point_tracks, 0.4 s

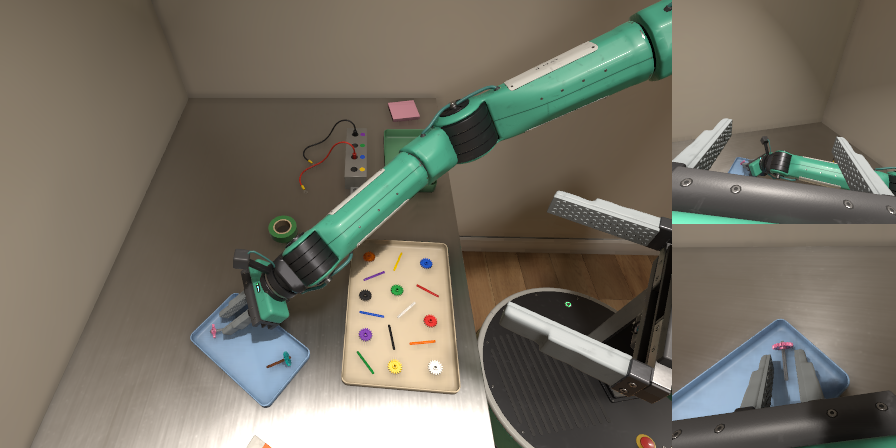R -197 178 723, -74 58 34, -32 -75 58, 24. L 161 26 301, -83 -38 41, 55 -68 49, 110. Camera 713, -4 -60 -80
0: (272.8, 285.3, 0.683)
1: (229.9, 330.6, 0.711)
2: (226.1, 309.4, 0.736)
10: (741.9, 333.9, 0.252)
11: (567.0, 201.5, 0.333)
12: (517.5, 325.1, 0.269)

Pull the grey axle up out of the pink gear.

0: (268.1, 291.6, 0.694)
1: (225.9, 335.8, 0.721)
2: (222.3, 314.7, 0.747)
10: (743.2, 333.2, 0.252)
11: (568.0, 201.0, 0.333)
12: (518.7, 324.2, 0.269)
